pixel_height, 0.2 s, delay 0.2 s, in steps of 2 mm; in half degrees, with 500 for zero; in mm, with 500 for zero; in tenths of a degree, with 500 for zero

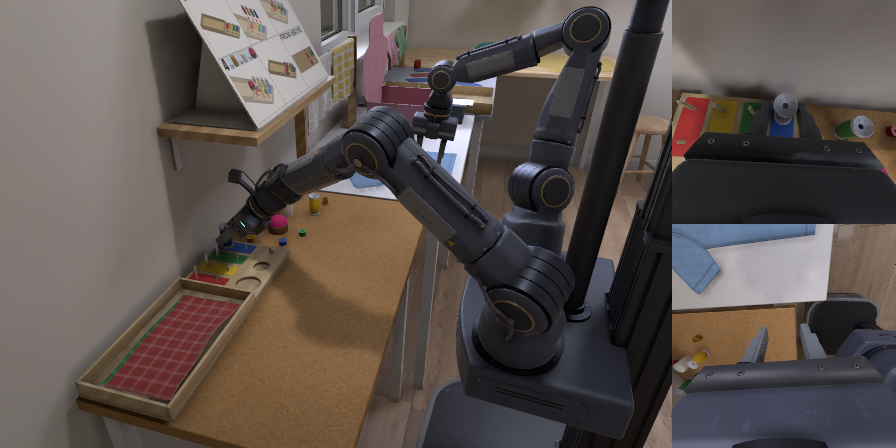R 239 513 1230, -9 100 3, 95 9 -29, 46. L -266 598 999, -70 68 21, 29 -1 96, 36. Base. Camera 1405, -1 50 87, 100 1 0

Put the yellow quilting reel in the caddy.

R427160446 L235227415500500500500 B500500500
